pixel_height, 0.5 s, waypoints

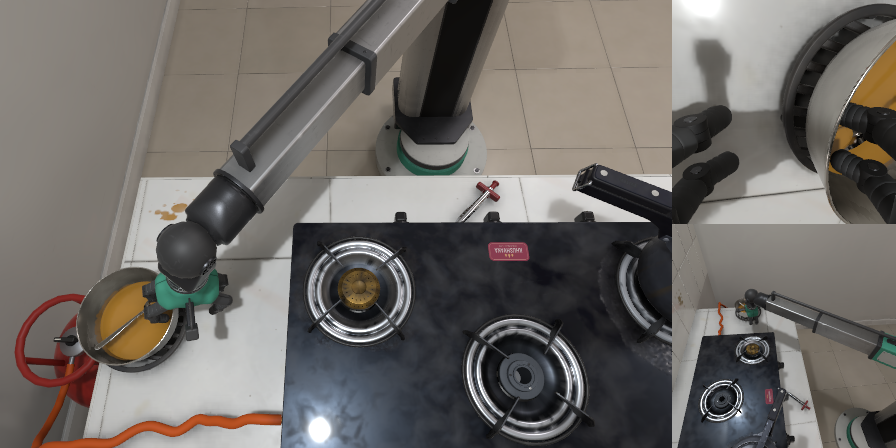R -291 731 158, -33 94 -8, -91 -34 -23, 65, tips 18 -41 142, 18 40 142, -18 41 142, -18 -41 143. Camera 785, -3 92 39, 100 4 0

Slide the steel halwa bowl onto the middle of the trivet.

R182300081500500500501t500501500i500501500m500500500r500501500
